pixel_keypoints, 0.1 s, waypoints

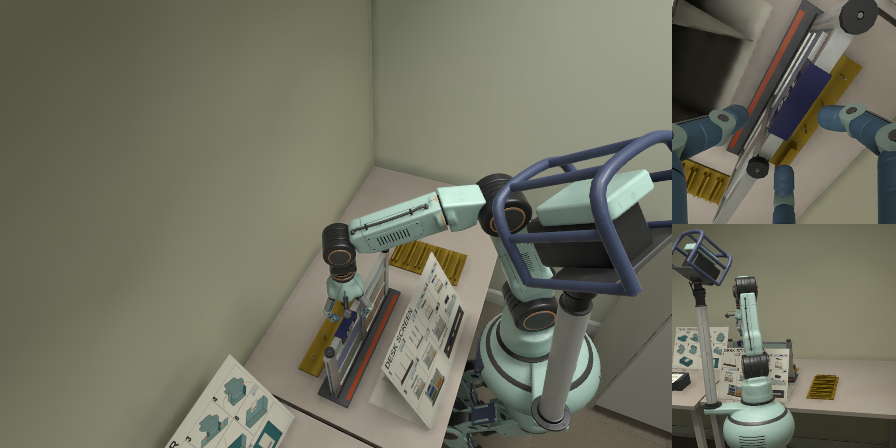R 33 223 1115, 11 71 70, -88 -25 39, 60, tips 0 -38 146, 32 19 146, -32 19 147. Base. Camera 1266, -8 -69 -72

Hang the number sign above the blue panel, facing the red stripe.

R520571475534621480509607477t500500500i501500500m499500499 B500500500
